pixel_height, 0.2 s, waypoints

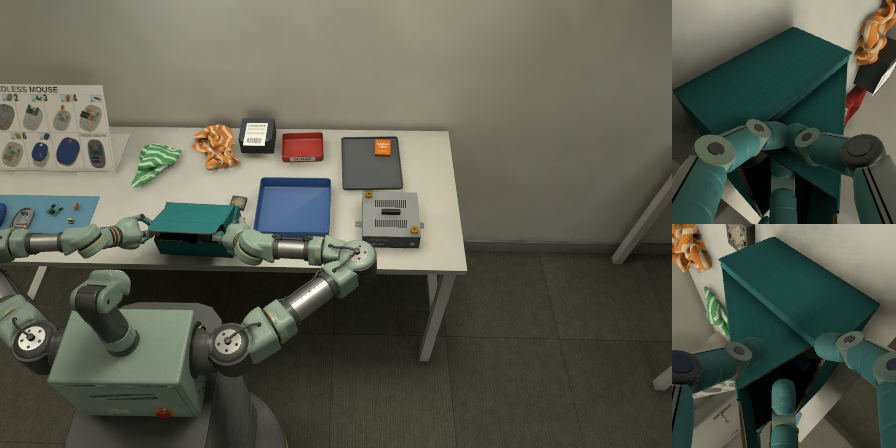R -332 1296 943, -44 63 65, -43 48 -76, 36, tips 0 -23 147, 27 18 148, -20 11 147. L -562 1312 976, 46 62 64, -41 -49 77, 1, tips 0 8 146, 6 -1 145, -10 -7 148. Base. Camera 1413, -1 80 60, 100 1 0

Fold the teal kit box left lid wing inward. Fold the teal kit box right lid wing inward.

R219213213493449502510t500492500i501498499m493504500 L155227100499500499500t500488493i484507491m519511487 B500500500
